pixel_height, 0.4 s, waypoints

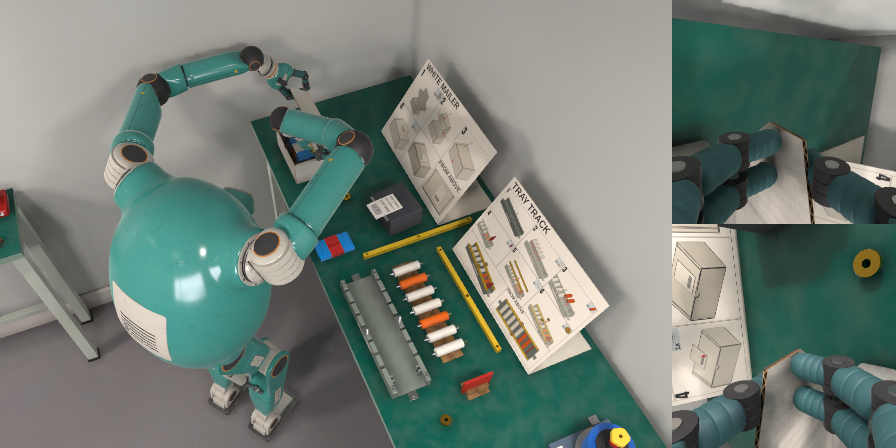R -35 1454 1330, 59 77 24, -72 63 -28, 5, tips 0 -10 144, 12 12 146, -12 13 147. L -137 1452 1586, 59 77 25, 72 -64 27, 6, tips 0 13 145, 12 -9 146, -12 -11 147. Base. Camera 1614, -2 81 59, 100 2 0

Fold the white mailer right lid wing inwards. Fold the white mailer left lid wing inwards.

R334148160502503500495t500507497i500494498m500493497 L302089162498497499494t500493497i500504498m500508497 B500500500
